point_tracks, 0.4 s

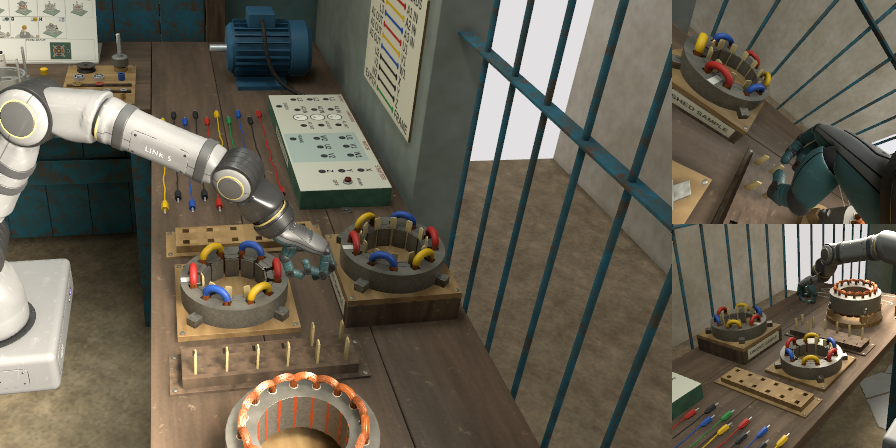R -45 90 1160, -5 85 52, 100 7 -2, 3, tips 14 28 91, 15 51 92, 5 35 59. Base. Camera 1637, 7 -84 -53
0: (309.4, 215.0, 1.098)
1: (299.7, 279.1, 1.160)
2: (314.1, 280.1, 1.160)
3: (0.014, 0.028, 0.091)
4: (0.015, 0.051, 0.092)
5: (0.005, 0.035, 0.059)
base: (0.000, 0.000, 0.000)

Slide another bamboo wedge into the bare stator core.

0: (320.0, 251.0, 1.109)
1: (307.4, 312.9, 1.170)
2: (322.9, 311.9, 1.175)
3: (0.014, 0.027, 0.091)
4: (0.015, 0.052, 0.092)
5: (0.005, 0.036, 0.062)
